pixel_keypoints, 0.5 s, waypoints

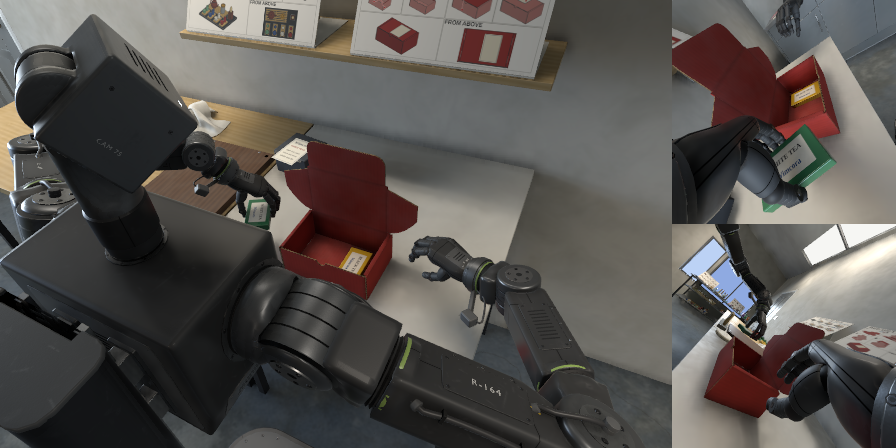R 166 82 889, -37 26 89, -57 -82 0, 27, tips 13 19 105, 17 59 106, 3 59 105, -10 60 102, -23 62 92. L -181 -26 1073, 7 72 69, -100 7 4, 53, tips 12 -5 104, 18 -70 106, 3 -71 105, -10 -71 102, -23 -68 92. Base. Camera 817, -8 -72 -69

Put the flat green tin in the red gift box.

R620543500590576500576546500t500500500m500500500 L466436459461494469483502453t500478497i500513499m500505500r500503500l500500500 B500500500
